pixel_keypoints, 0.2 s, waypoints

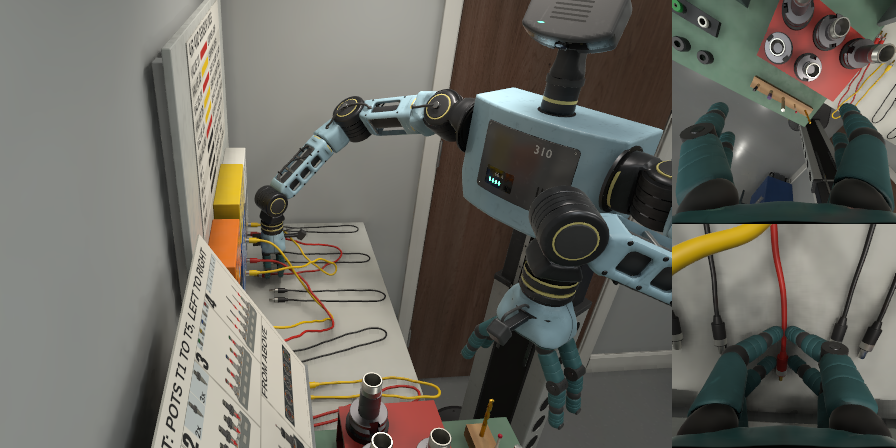R -175 132 1405, -3 86 50, 21 50 -84, 1, tips 19 -8 133, 19 9 133, -19 12 132, -19 -17 131. L 232 193 639, -5 87 50, -60 -42 68, 112, tips 19 66 131, 19 -66 131, -19 -66 131, -19 66 131. Base. Camera 1646, 5 -87 -49

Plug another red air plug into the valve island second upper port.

R440511500441564497442568502t500516491i500479488m500479490r500518493 L704613500 B500500500
